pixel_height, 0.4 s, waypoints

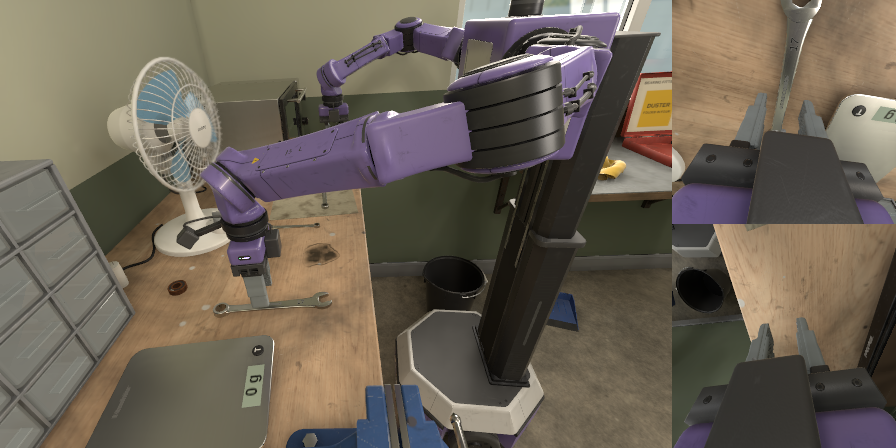R -22 341 1089, 0 100 0, -100 0 -6, 31. L -152 387 417, 0 100 0, 8 0 -100, 42. Base. Camera 592, -3 53 85, 100 5 0

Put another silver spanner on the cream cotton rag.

R334141252 L269301172500500500498 B500500501
